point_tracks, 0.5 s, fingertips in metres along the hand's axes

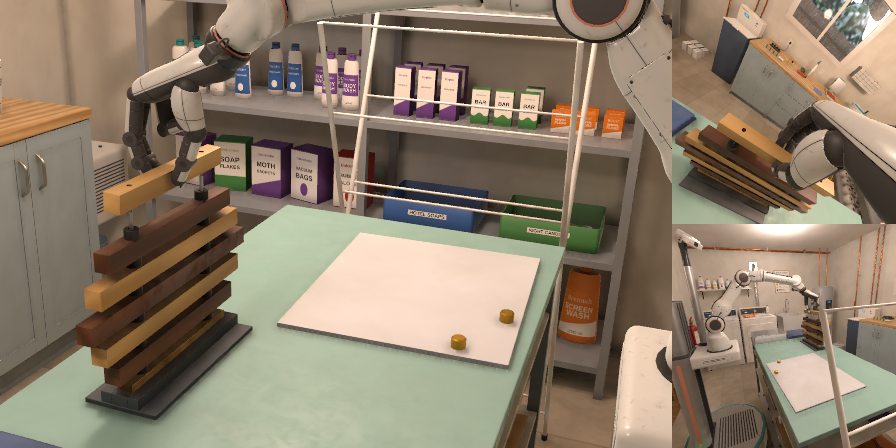R -246 -78 1190, -9 91 39, -92 -23 31, 20, tips 22 46 177, 34 86 178, 9 87 178, -14 61 79, -31 59 73. Base. Camera 664, 2 -94 -34
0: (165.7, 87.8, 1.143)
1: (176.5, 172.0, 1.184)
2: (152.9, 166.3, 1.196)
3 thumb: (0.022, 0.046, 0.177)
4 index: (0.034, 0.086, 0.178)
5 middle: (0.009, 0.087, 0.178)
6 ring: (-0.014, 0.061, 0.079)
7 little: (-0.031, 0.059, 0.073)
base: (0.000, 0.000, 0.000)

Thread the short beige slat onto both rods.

0: (166.7, 91.6, 1.145)
1: (173.0, 174.4, 1.188)
2: (158.3, 170.9, 1.196)
3 thumb: (0.025, 0.078, 0.164)
4 index: (0.031, 0.071, 0.172)
5 middle: (0.008, 0.069, 0.170)
